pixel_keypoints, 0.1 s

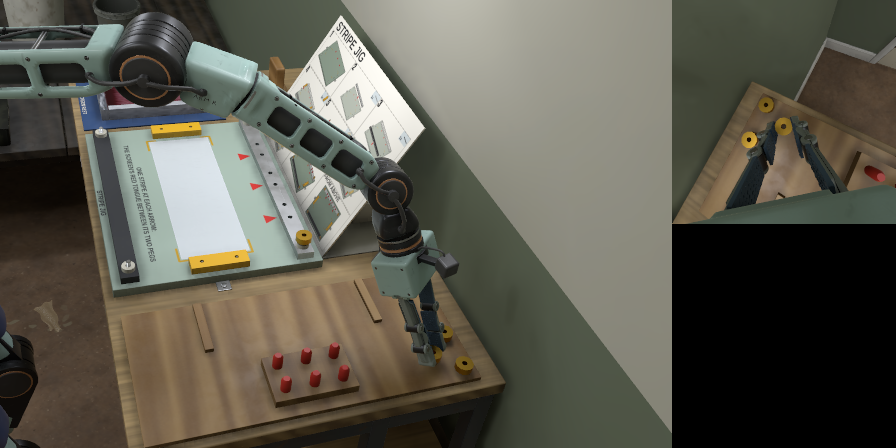R 145 188 1213, 28 86 43, -50 51 -70, 26. Base. Camera 943, 12 -77 -63

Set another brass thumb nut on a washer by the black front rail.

R572552486593644479587657494 B500500500
